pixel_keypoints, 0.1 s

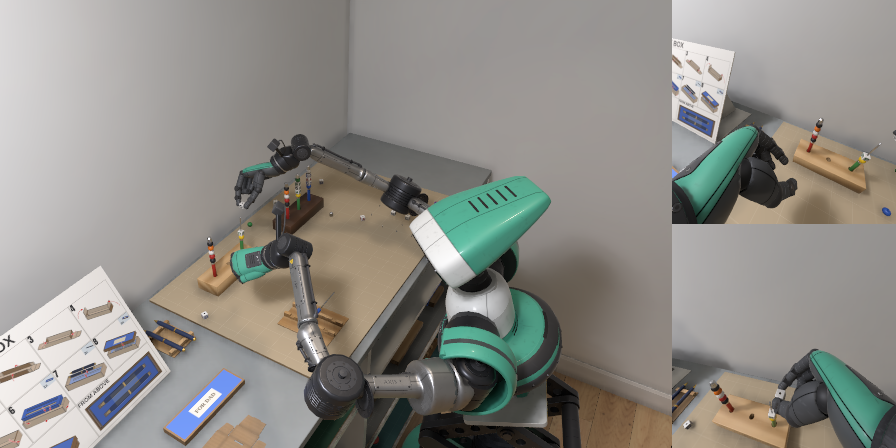R -256 -59 1614, -34 94 0, -85 -31 42, 3, tips 16 34 124, 16 60 125, 7 44 66, -10 42 59, -21 41 54. L -220 99 1449, -13 24 96, 98 -14 16, 12, tips 15 -28 125, 15 -65 126, 6 -44 74, -10 -40 66, -22 -39 59. Base. Camera 1092, 1 -81 -58

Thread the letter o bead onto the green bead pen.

R421408499408470500405468498t501504499i501496499m500500500r500500500l500500500 L410544500419557500403559500t500500500i500500500m500500500r500500500l500500500 B500500500
